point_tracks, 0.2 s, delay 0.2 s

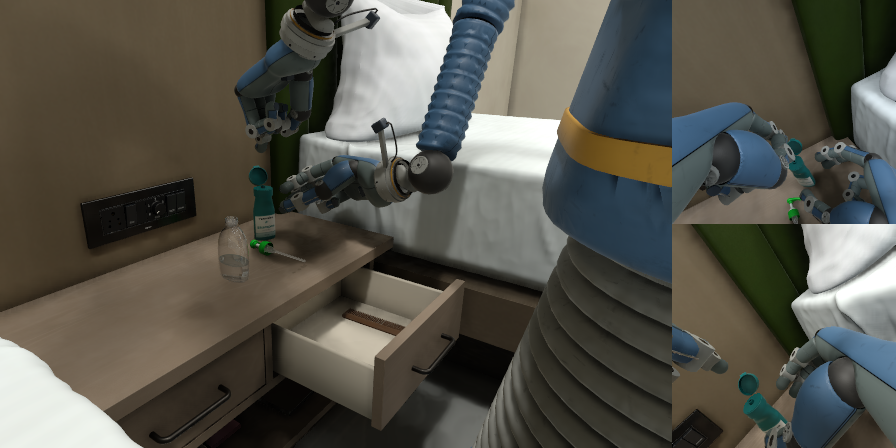R -96 -56 1017, -91 40 10, -4 -34 94, 65, tips 27 29 198, 42 120 200, 11 121 199, -18 64 107. L -95 -141 914, 6 90 43, 82 20 -54, 0, tips 56 -124 152, 50 -169 198, 9 -65 103, -18 -61 95. Camera 528, 1 -94 -34
0: (341.3, 174.5, 1.005)
1: (289.7, 203.0, 0.977)
2: (291.6, 191.7, 1.057)
3: (0.027, 0.029, 0.198)
4: (0.042, 0.120, 0.200)
5: (0.011, 0.121, 0.199)
6: (-0.018, 0.064, 0.107)
10: (279.5, 87.1, 0.863)
11: (290.2, 151.0, 0.909)
12: (282.4, 149.7, 0.920)
13: (0.056, -0.124, 0.152)
14: (0.050, -0.169, 0.198)
15: (0.009, -0.065, 0.103)
16: (-0.018, -0.061, 0.095)

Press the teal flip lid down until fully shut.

0: (324.6, 185.3, 1.014)
1: (273.1, 213.2, 0.991)
2: (276.2, 202.2, 1.064)
3: (0.027, 0.036, 0.198)
4: (0.042, 0.117, 0.200)
5: (0.011, 0.118, 0.199)
6: (-0.018, 0.065, 0.105)
10: (272.8, 92.0, 0.906)
11: (283.4, 152.7, 0.952)
12: (276.0, 151.5, 0.963)
13: (0.055, -0.124, 0.151)
14: (0.051, -0.175, 0.194)
